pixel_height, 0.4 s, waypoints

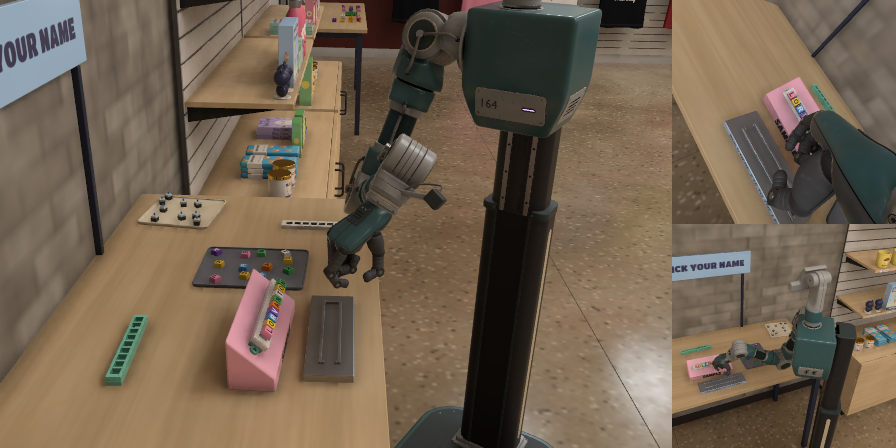R 42 565 1017, 1 100 0, -87 1 -49, 16, tips 17 25 106, 17 69 107, 6 44 74, -10 40 66, -21 39 60. Base. Camera 678, 1 41 91, 100 -2 0

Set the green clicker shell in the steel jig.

R249289110500526501500t500499501i500499500m499500500r500500500l500500500 B500500500
